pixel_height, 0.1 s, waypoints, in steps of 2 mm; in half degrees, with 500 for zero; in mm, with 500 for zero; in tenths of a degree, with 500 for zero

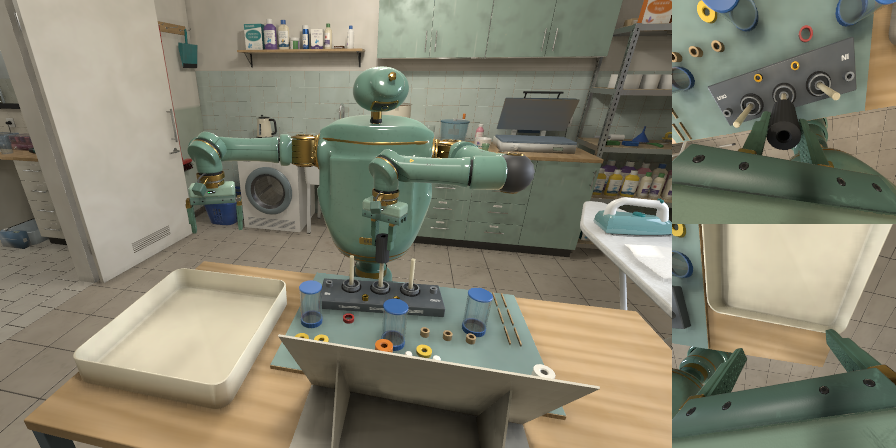R -325 387 875, -1 100 -1, -98 -1 -21, 110. L 128 426 852, 0 100 -1, -80 1 60, 37. Base. Camera 1479, 0 40 92, 100 0 0

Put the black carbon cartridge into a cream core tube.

R217226546 L382243524500500500496 B500500499
